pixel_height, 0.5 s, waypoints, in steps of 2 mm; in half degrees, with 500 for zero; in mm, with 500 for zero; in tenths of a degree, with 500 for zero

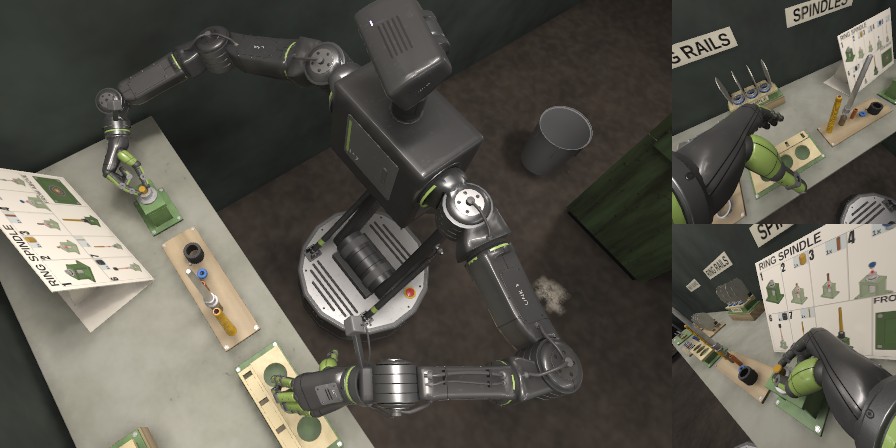R -442 1070 565, 68 48 -55, -64 2 -77, 4, tips 17 33 124, 16 59 126, 6 45 64, -10 43 56, -22 42 51. L -15 915 113, -19 90 39, 90 0 44, 96, tips 15 12 123, 21 -106 124, 4 -106 125, -13 -107 122, -28 -104 102. Base. Camera 2005, 4 91 41, 100 -5 0

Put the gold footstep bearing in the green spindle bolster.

R140187466501500500591t498455499i505540501m498560562r500498506l501498507 L304367545 B500500500
